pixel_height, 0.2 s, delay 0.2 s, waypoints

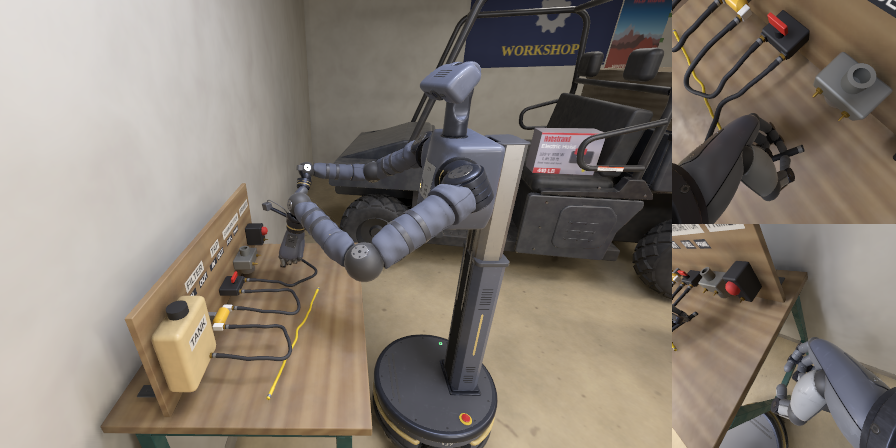R -150 580 1263, 45 64 -62, -88 42 -21, 10, tips 17 29 107, 17 65 108, 7 44 74, -10 40 66, -21 39 60. L -175 589 944, -7 81 58, 26 -55 80, 0, tips 18 -35 107, 19 -55 109, 6 -46 62, -10 -43 56, -22 -42 51. Base. Camera 655, -1 44 90, 100 2 0

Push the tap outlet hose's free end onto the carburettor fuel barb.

R303216076501499500501t500500500i500501500m500500500r500501499l500500498 L274262066512463494501t503477485i505522483m500500500r500500500l500500500 B500500499
